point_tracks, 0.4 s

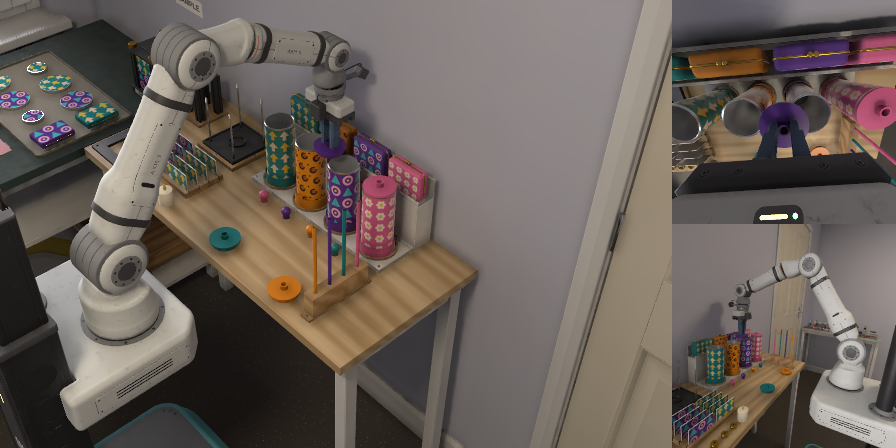R -13 -188 1931, 0 75 66, 68 49 -56, 17. Base. Camera 1359, 0 -75 -66
0: (328.8, 93.4, 1.852)
1: (323.5, 135.6, 1.941)
2: (334.6, 142.7, 1.920)
base: (0.000, 0.000, 0.000)

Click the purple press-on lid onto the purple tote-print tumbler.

0: (330.1, 94.0, 1.853)
1: (327.5, 137.7, 1.938)
2: (333.5, 141.6, 1.927)
